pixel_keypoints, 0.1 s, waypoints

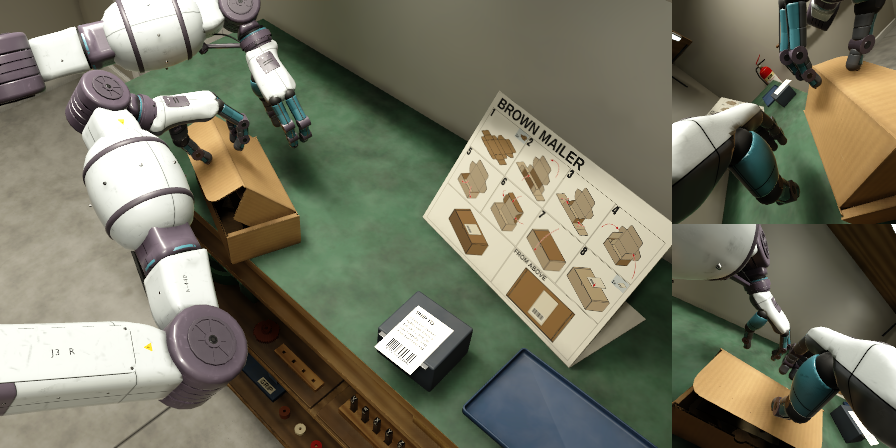R -218 -145 1266, 32 54 78, 86 -52 0, 43, tips 22 27 153, 30 89 155, 6 90 155. L -103 -196 1387, 21 71 68, -51 -51 69, 68, tips 21 -14 153, 30 -103 155, 6 -102 155. Base. Camera 1866, -1 -68 -73

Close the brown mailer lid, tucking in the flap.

R352318501367397501399369501t499500500i500499500 L439340521446395518462422522t500500500i500500500m500500500 B500500500
